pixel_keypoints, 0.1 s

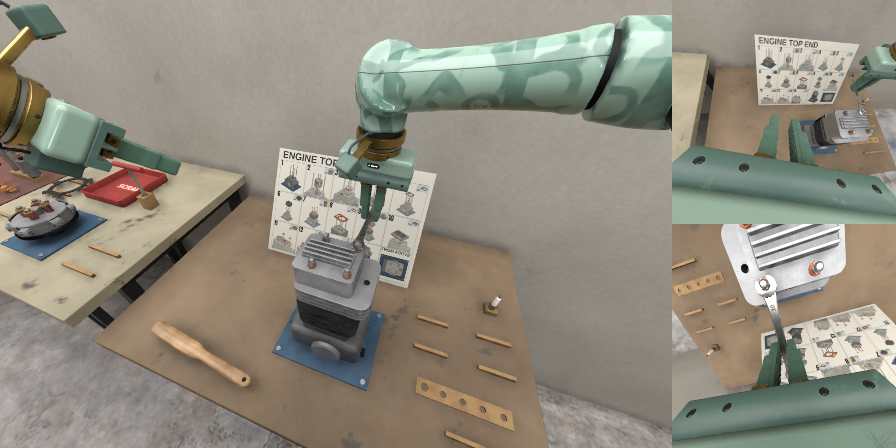R 63 -21 454, 0 74 68, -93 -26 28, 10. L -235 -83 342, 40 14 90, 82 37 -43, 15. Base. Head 0 41. Camera 568, 0 -75 -66

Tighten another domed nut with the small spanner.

R554394482550489485540483486 L198338499336413500322403499 B500500500
